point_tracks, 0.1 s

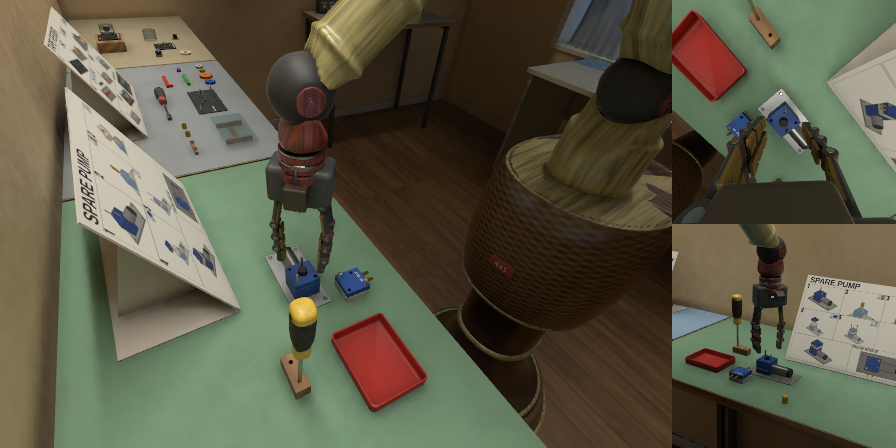R -58 49 603, -6 75 66, -99 -14 7, 58. Camera 533, 6 -75 -66
0: (300.9, 195.2, 0.524)
1: (323.6, 255.4, 0.600)
2: (278.5, 248.5, 0.606)

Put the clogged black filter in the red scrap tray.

0: (301.9, 201.1, 0.531)
1: (314.8, 258.5, 0.608)
2: (288.5, 254.4, 0.611)
